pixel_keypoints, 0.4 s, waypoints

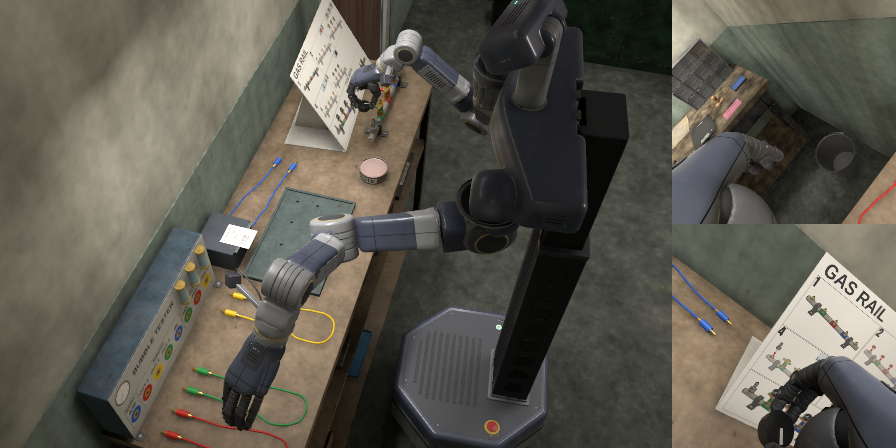R 79 -342 1903, 3 63 78, -94 -25 23, 25, tips 14 26 124, 24 66 125, 4 66 125, -10 42 56, -22 42 51. L -147 291 1171, 4 62 78, 59 -64 49, 96, tips 15 12 123, 21 -106 124, 4 -106 125, -13 -107 122, -28 -104 102. Base. Camera 1428, -3 -63 -78

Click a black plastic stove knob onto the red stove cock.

R549216545552270543544264544t505538483i496479492m501481492r500500500l501499501 L406698500 B500500500
